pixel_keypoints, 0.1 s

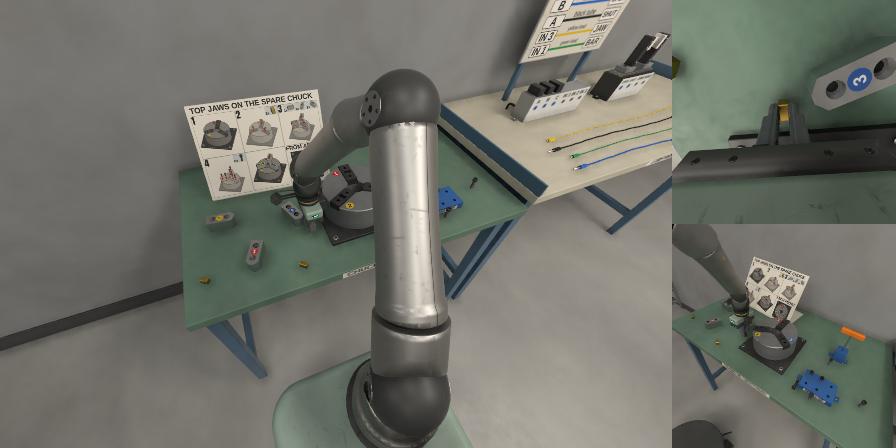R -76 7 860, 0 64 77, -36 -72 60, 11. Camera 1486, 0 -64 -77

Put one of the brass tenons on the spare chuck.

R472460496475504500473497493
